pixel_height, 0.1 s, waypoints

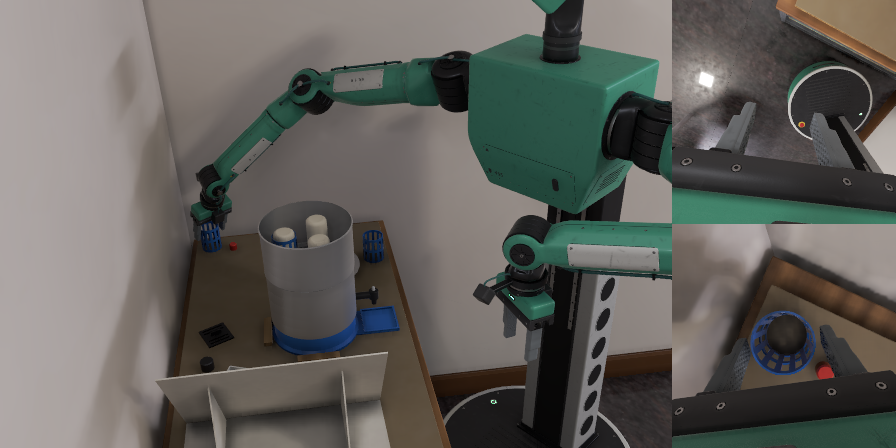R -444 1069 1814, -24 93 29, 77 0 64, 74. L 272 842 982, 0 100 0, -33 0 94, 58. Base. Camera 1150, -3 51 86, 100 6 0

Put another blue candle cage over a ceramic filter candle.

R209229081500499500460 L520340309500499499500 B500500500
